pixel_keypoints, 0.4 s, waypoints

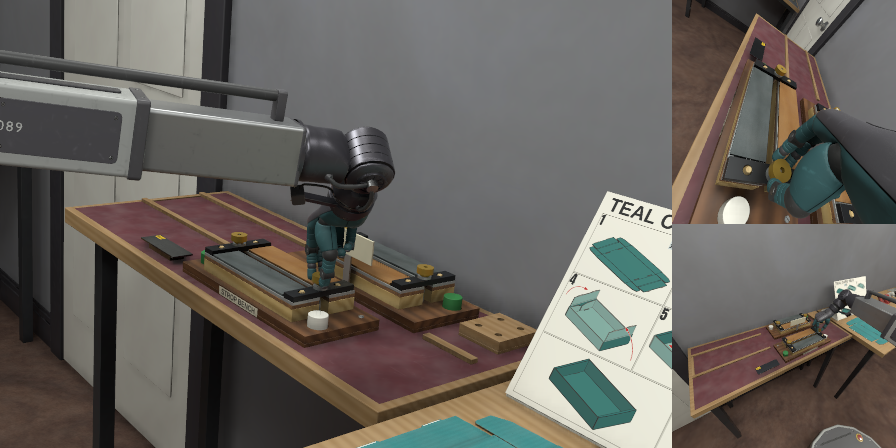R -23 76 1335, -9 96 27, -27 -29 92, 19, tips 15 30 121, 24 63 123, 6 65 122, -8 31 76, -18 32 68. Base. Camera 527, 9 -96 -28

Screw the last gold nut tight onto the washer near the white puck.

R491458501479576507489571494t502517494i498491498m500492497r500499495l502498494 B500500500
